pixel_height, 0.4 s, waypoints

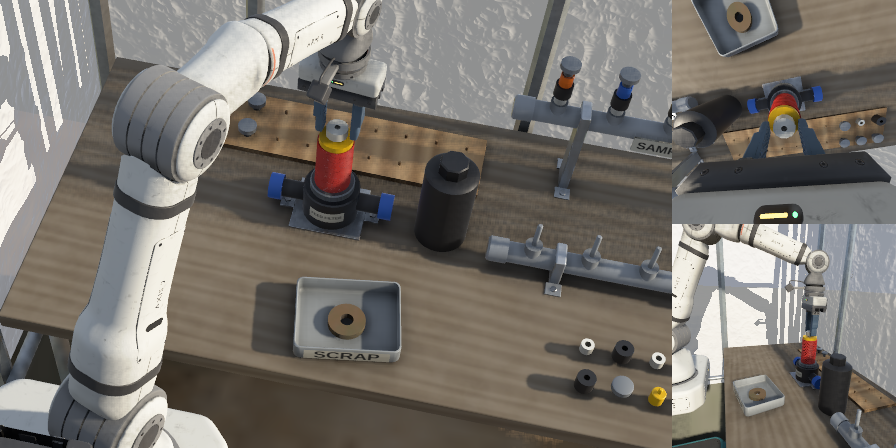R 73 1164 1080, 0 100 -1, -95 1 30, 40. Camera 1354, 5 79 61, 100 -6 0

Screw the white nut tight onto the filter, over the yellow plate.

R337124190499413501500
